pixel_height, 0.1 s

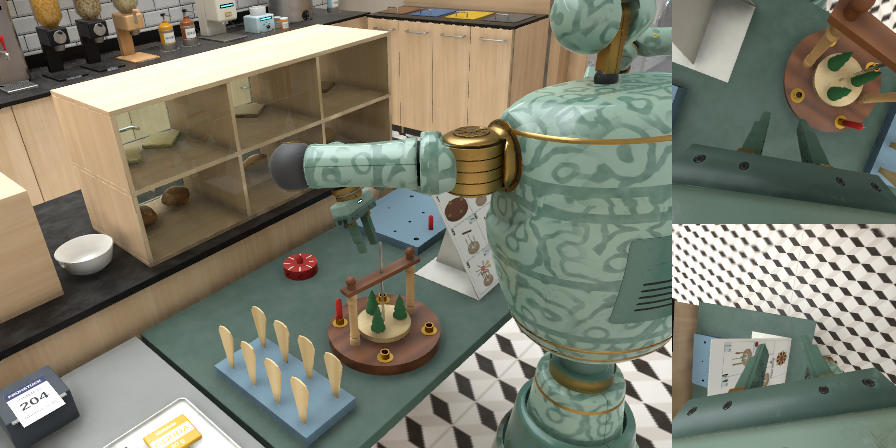R 627 506 1429, -1 92 40, 91 17 -37, 46. L 24 704 1186, 29 93 -23, -57 -3 -82, 38. Base. Camera 853, -3 48 88, 100 7 0

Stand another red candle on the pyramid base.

R595113347 L376235148503481501500 B500500500
